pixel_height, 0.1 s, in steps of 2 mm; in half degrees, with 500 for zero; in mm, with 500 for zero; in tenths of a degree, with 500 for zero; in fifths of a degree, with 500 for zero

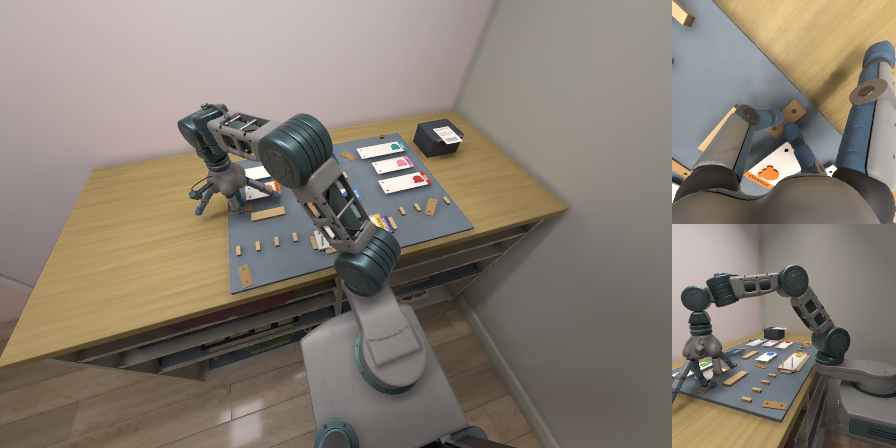R -303 557 490, 0 100 0, -29 0 96, 7, tips 0 -14 158, 119 0 143, 0 12 158, -119 0 143. Base. Head -17 53. Camera 1545, 0 80 60, 100 0 0

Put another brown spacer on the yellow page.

R239205493500500500493t500505498i497500503m500494497r506500505 B500500500
